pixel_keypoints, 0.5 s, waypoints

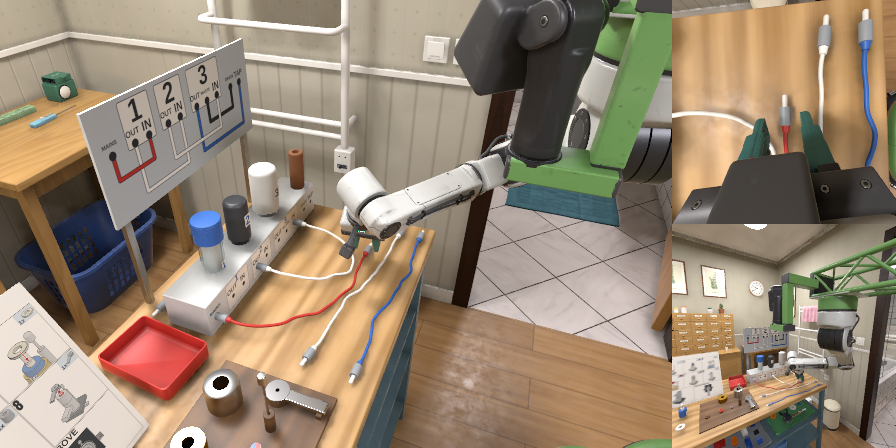R 71 43 1090, 10 46 88, 97 16 -20, 38. Base. Camera 712, 0 -81 -58

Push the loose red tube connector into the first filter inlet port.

R526502519517534517542540517 B500500500
